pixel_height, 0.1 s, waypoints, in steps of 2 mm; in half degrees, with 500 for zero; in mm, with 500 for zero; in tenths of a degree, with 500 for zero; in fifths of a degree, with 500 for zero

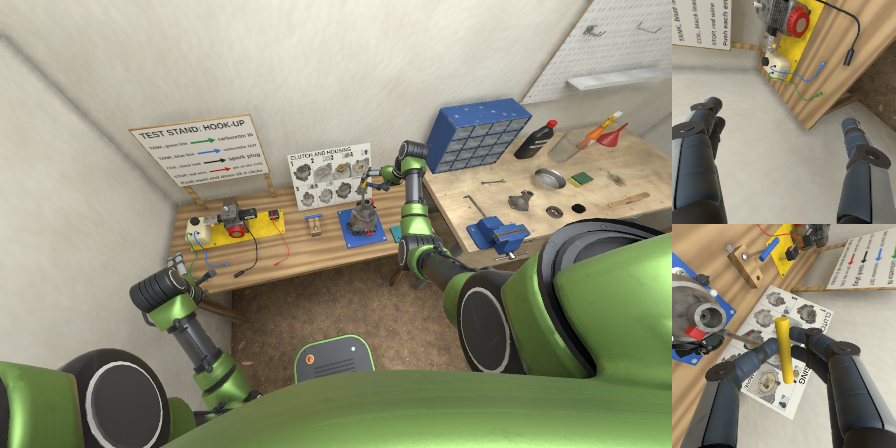R 125 694 637, -75 59 29, -55 -81 21, 7, tips 0 -12 144, 12 12 146, -12 12 146. L -458 685 234, -47 65 61, 39 76 -51, 126, tips 0 75 145, 12 -74 147, -12 -74 147. Base. Head -12 58. Camera 1833, 0 85 53, 100 0 0

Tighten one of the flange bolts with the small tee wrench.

R364180570500552500493t500525486i500478489m500478490 L190274574500500500500 B500500500 E498500
